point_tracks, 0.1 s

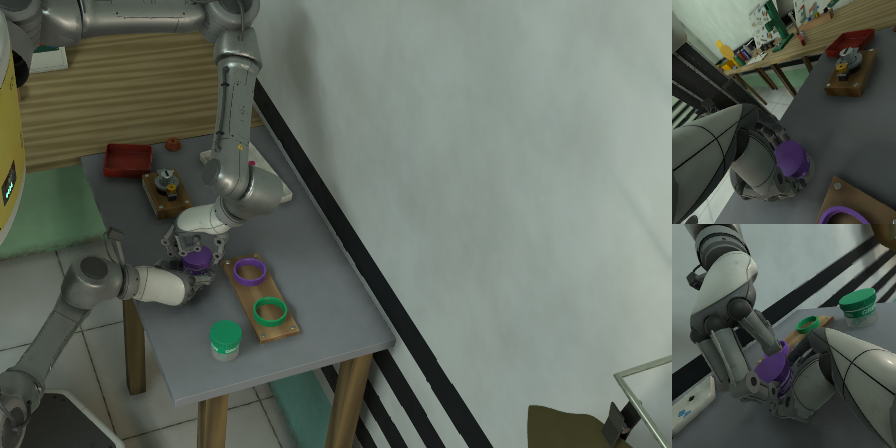R -272 88 1846, 35 -19 92, 89 38 -26, 29, tips 13 18 134, 19 78 136, 7 49 68, -11 47 60. L -269 59 1824, -12 73 67, 98 19 -3, 53, tips 13 -15 134, 27 -85 135, 7 -83 135, -11 -47 60. Camera 2162, 12 -73 -67
0: (164.1, 283.4, 1.736)
1: (185.0, 263.1, 1.852)
2: (206.3, 272.9, 1.840)
3: (0.013, 0.018, 0.134)
4: (0.019, 0.078, 0.136)
5: (0.007, 0.049, 0.068)
6: (-0.011, 0.047, 0.060)
10: (197.2, 207.5, 1.744)
11: (214.3, 257.2, 1.823)
12: (177.5, 250.1, 1.825)
13: (0.013, -0.015, 0.134)
14: (0.027, -0.085, 0.135)
15: (0.007, -0.083, 0.135)
16: (-0.011, -0.047, 0.060)

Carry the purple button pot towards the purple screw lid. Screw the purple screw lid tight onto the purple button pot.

0: (163.7, 284.0, 1.735)
1: (187.8, 265.2, 1.849)
2: (202.7, 272.0, 1.841)
3: (0.012, 0.048, 0.127)
4: (0.021, 0.050, 0.126)
6: (-0.011, 0.047, 0.061)
10: (197.5, 207.8, 1.745)
11: (214.9, 257.5, 1.824)
12: (177.7, 250.4, 1.826)
13: (0.013, -0.014, 0.134)
14: (0.026, -0.086, 0.135)
15: (0.007, -0.084, 0.135)
